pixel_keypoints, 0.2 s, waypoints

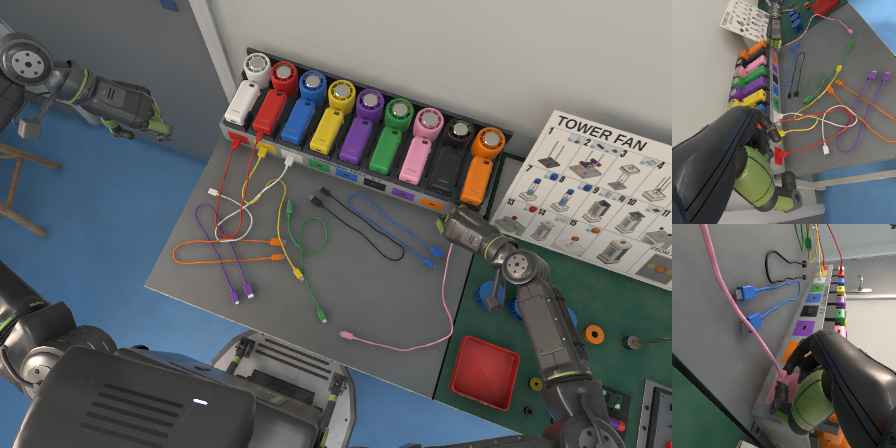R 274 -10 974, 19 -39 90, -96 -28 8, 5, tips 18 33 106, 18 60 108, 7 46 63, -10 43 56, -22 42 51. L -353 -159 818, 0 31 95, -100 -7 3, 26, tips 16 -19 106, 16 -75 107, 6 -44 74, -10 -40 66, -21 -39 59. Base. Camera 951, 1 -32 -95

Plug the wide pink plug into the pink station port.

R627525502625491502617488501t500518490i504484490m500500500r500500500l500500501 L282317500301371500324373500t500500500i500500500m500500500r500500500l500500499 B500500500
